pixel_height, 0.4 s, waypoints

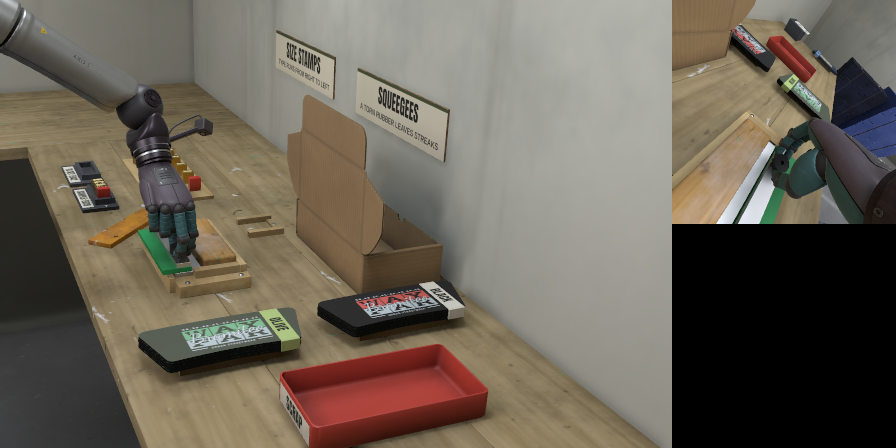R -236 568 1298, 1 100 1, 51 0 -86, 21, tips 14 27 124, 23 62 125, 6 63 125, -11 42 56, -22 42 51. Base. Camera 631, 1 37 93, 100 -4 0

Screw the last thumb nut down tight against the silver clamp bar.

R177243065499618501485t502507498i500497499m500497499r500500500l501500500 B500500500
